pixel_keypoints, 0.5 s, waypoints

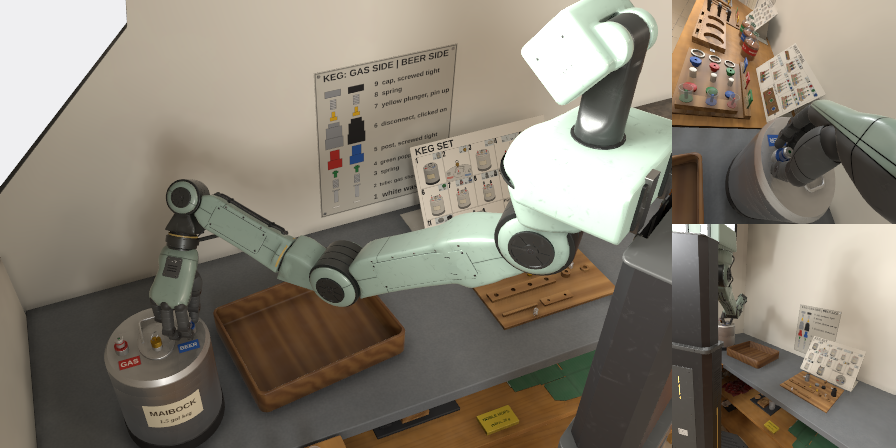R -300 204 1475, 2 77 64, -28 62 -73, 23, tips 20 35 149, 31 76 150, 8 78 150, -13 49 80. Base. Camera 2115, -3 -77 -64

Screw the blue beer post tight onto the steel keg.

R342584499356642494348653505t501513496i499492498m500494498r500500497 B500500500
